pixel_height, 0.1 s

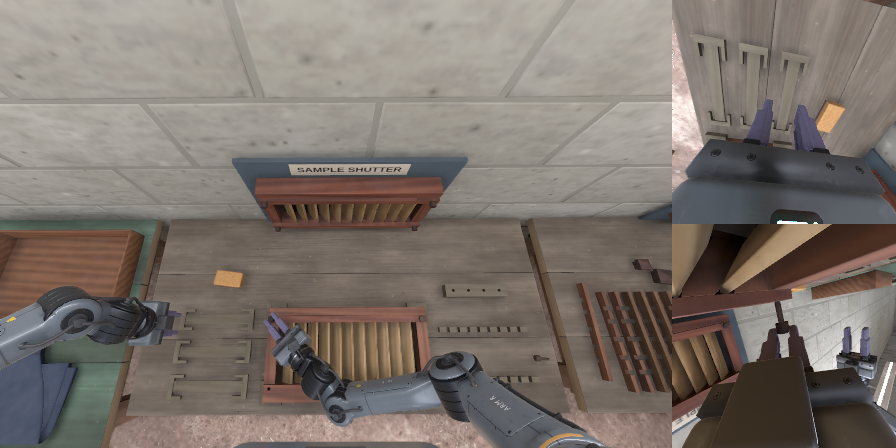R -185 835 25, -68 30 67, -70 0 -71, 16. L -435 771 15, -2 100 0, 0 0 100, 32. Base. Head 0 69. Camera 943, 0 93 36, 100 0 0

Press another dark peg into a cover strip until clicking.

R272320100500500500484 L172323172 B500500500
